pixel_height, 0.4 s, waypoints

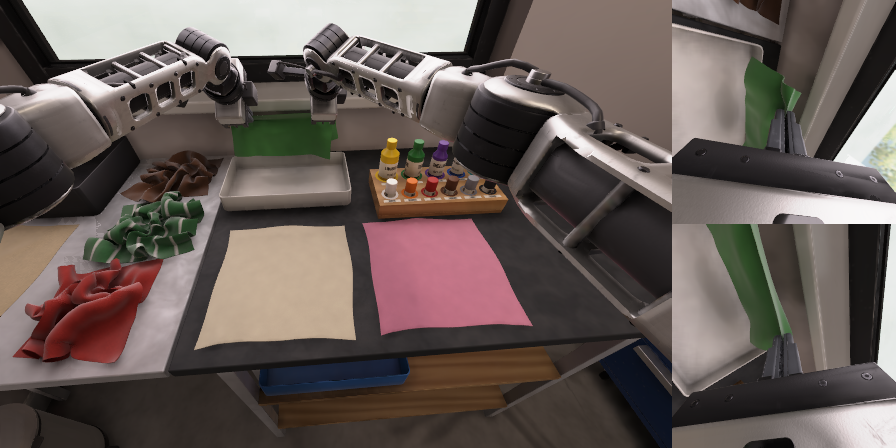R -39 264 621, -13 72 68, -5 -69 72, 2. L -199 265 609, -1 72 69, -5 -69 72, 2. Base. Head -8 45. Camera 436, 0 71 71, 100 0 0

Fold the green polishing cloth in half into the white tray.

R318113169501500500501 L247115168500500500501 B500500500
